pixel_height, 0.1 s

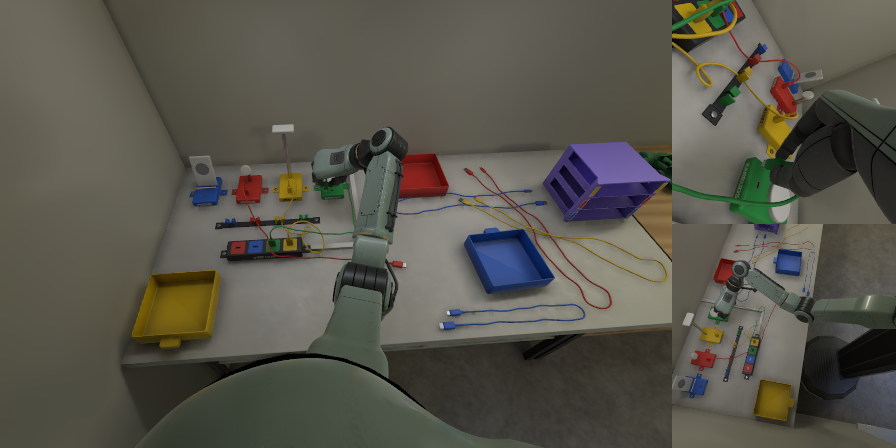R -29 652 674, -11 90 43, -99 -14 3, 1, tips 19 42 149, 21 70 151, 8 54 76, -14 51 68. Base. Head -17 51. Camera 720, 0 78 62, 100 0 0

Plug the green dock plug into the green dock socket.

R328182067516504504499t501512496i502488496m500500500r500500500 E501500
